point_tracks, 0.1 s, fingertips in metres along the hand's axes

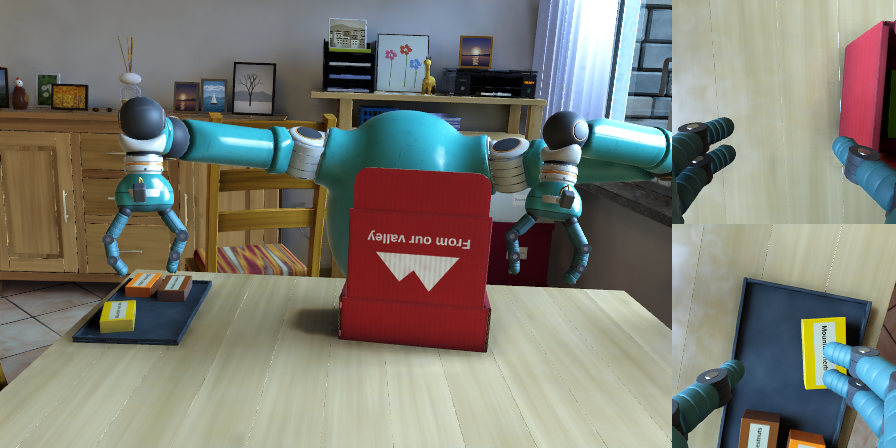R -306 66 1026, 2 100 4, -97 3 -24, 59, tips 0 -39 145, 12 38 146, -12 37 146. L 346 77 1062, -17 99 -1, -98 -16 10, 74, tips 0 46 145, 12 -45 146, -12 -45 146. Base. Camera 422, 3 -97 -24
0: (143.5, 189.6, 1.021)
1: (171.2, 262.9, 1.035)
2: (120.0, 265.1, 1.016)
3 thumb: (0.000, -0.039, 0.145)
4 index: (0.012, 0.038, 0.146)
5 middle: (-0.012, 0.037, 0.146)
10: (553.2, 198.3, 1.064)
11: (513.2, 264.2, 1.067)
12: (570.1, 273.8, 1.058)
13 thumb: (0.000, 0.046, 0.145)
14 index: (0.012, -0.045, 0.146)
15 middle: (-0.012, -0.045, 0.146)
base: (0.000, 0.000, 0.000)

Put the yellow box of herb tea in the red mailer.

0: (118.8, 196.4, 1.012)
1: (146.8, 270.3, 1.027)
2: (94.5, 272.6, 1.005)
3 thumb: (0.000, -0.040, 0.145)
4 index: (0.012, 0.037, 0.146)
10: (553.2, 198.4, 1.064)
11: (513.2, 264.3, 1.067)
12: (570.2, 273.9, 1.058)
